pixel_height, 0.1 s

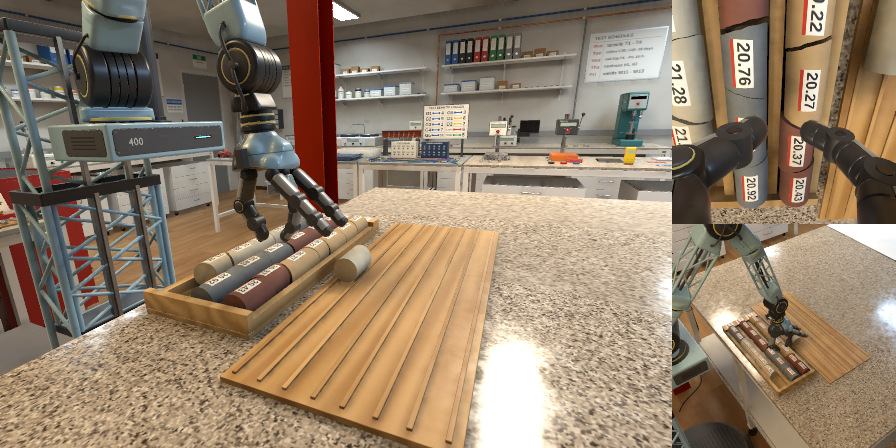R -121 189 656, 7 100 -3, 90 -7 -43, 27, tips 0 -26 176, 30 124 157, 0 24 178, -30 125 157. Base. Camera 301, -1 27 96, 100 3 0

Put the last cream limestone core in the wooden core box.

R273228111500500500501t500500500i500501500m500500500r500500500 B500500500
